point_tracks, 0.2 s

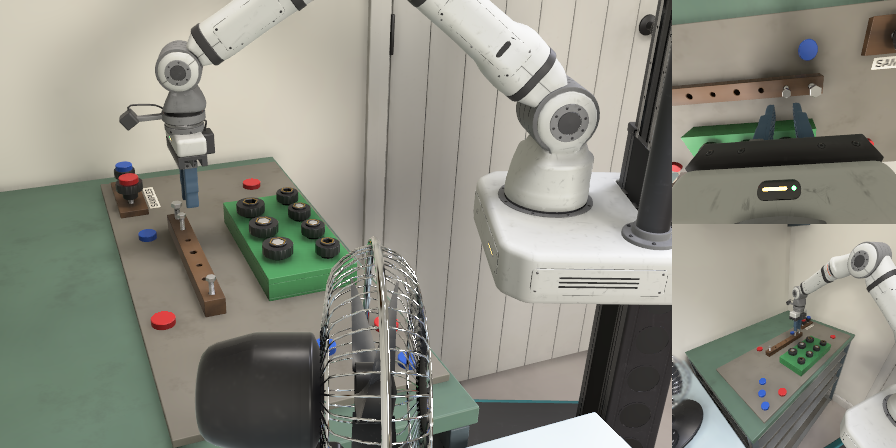R -247 -47 1333, -1 90 44, -36 -42 84, 25. Camera 658, 1 -89 -45
0: (183.7, 128.1, 1.280)
1: (191.8, 200.5, 1.315)
2: (186.5, 190.3, 1.352)

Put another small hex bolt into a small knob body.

0: (174.6, 133.1, 1.283)
1: (182.4, 205.3, 1.317)
2: (177.4, 194.9, 1.355)
